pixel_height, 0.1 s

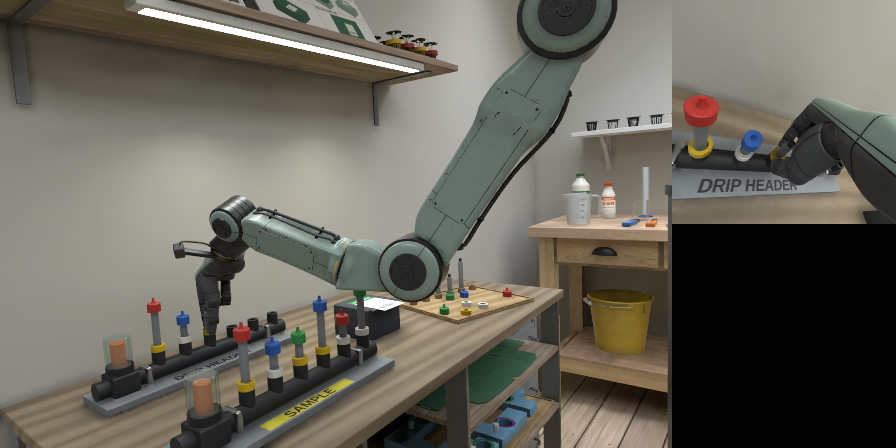R -283 287 992, -9 100 -1, -43 -3 90, 10, tips 21 35 148, 21 75 150, 8 54 76, -14 52 67. Base. Camera 378, -1 10 100, 100 6 0

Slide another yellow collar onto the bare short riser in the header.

R209322091500498500501t500499500i500501500m500500500r500500500 B500500500
